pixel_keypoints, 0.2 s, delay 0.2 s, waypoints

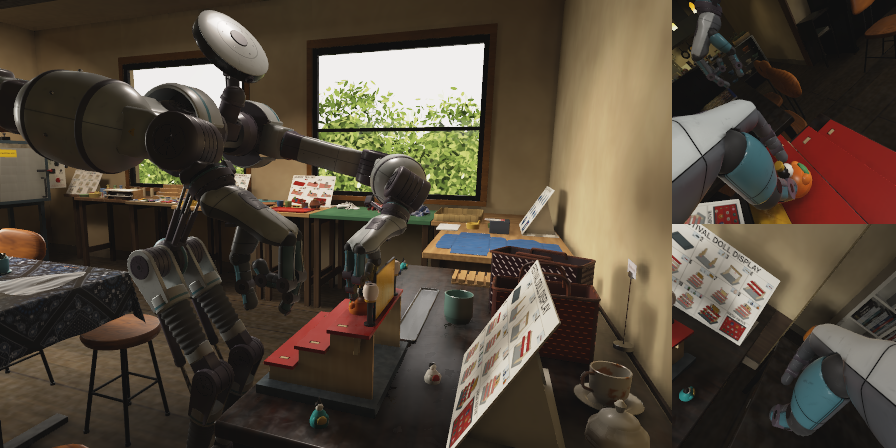R -99 109 635, -1 99 16, 94 6 -34, 19, tips 21 31 153, 22 86 155, 9 54 92. L 54 142 941, -9 99 11, 62 -4 79, 14, tips 21 -34 153, 23 -82 155, 9 -55 92. Base. Camera 496, 1 -99 -15

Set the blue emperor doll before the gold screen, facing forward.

R436477540428592538447596541t500500500i500499500m500499499 L530496500529576502520579497t500503500i500498499m500500501 B500500500
